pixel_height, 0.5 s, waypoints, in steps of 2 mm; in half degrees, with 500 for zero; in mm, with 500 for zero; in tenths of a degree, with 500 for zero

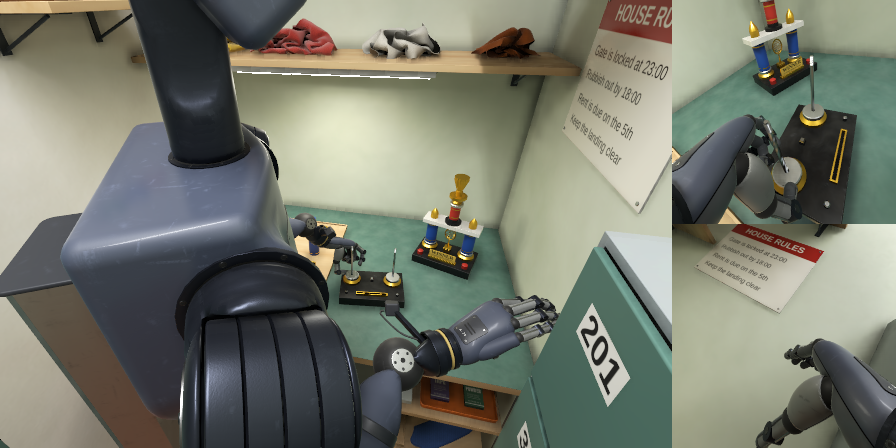R 294 464 379, 81 54 22, 52 -84 14, 96, tips 15 -12 123, 21 106 124, 4 106 125, -13 107 122, -28 104 102. L 45 732 835, 27 90 -34, -79 1 -61, 33, tips 16 -14 109, 15 -79 109, 7 -44 74, -10 -40 66, -21 -40 59. Base. Camera 1602, -1 55 83, 100 1 0

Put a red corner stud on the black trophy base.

R516329569t500500500i500500500m500500500r500500500l500500500 L352265444500500500501t500500501i500499501m500500501l500500501 B500500500
